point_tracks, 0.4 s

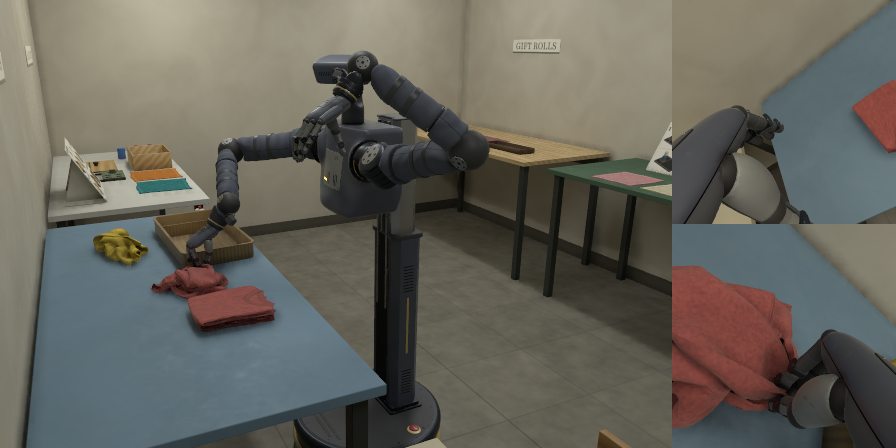R -430 139 1885, 1 96 29, -91 13 -38, 0, tips 15 37 125, 21 52 126, 1 52 127, -12 47 122, -28 49 109. L -37 -166 1388, 1 96 30, 91 -14 40, 96, tips 15 12 123, 21 -106 124, 4 -106 125, -13 -107 122, -28 -104 102. Base. Camera 724, -1 -96 -30
0: (197.6, 230.7, 1.850)
1: (203.8, 265.9, 1.889)
2: (197.6, 266.9, 1.881)
3: (0.015, 0.037, 0.125)
4: (0.021, 0.052, 0.126)
5: (0.001, 0.052, 0.127)
6: (-0.012, 0.047, 0.122)
7: (-0.028, 0.049, 0.109)
10: (318.3, 100.8, 1.352)
11: (341.6, 150.4, 1.411)
12: (296.4, 154.7, 1.365)
13: (0.015, 0.012, 0.123)
14: (0.021, -0.106, 0.124)
15: (0.004, -0.106, 0.125)
16: (-0.013, -0.107, 0.122)
17: (-0.028, -0.104, 0.102)
base: (0.000, 0.000, 0.000)

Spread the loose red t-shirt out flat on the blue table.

0: (193.8, 216.4, 1.830)
1: (200.1, 252.3, 1.869)
2: (193.8, 253.2, 1.861)
3: (0.021, 0.081, 0.101)
4: (0.018, 0.027, 0.114)
5: (0.005, 0.038, 0.119)
6: (-0.012, 0.048, 0.122)
10: (318.5, 100.8, 1.352)
11: (341.8, 150.4, 1.411)
12: (296.5, 154.7, 1.365)
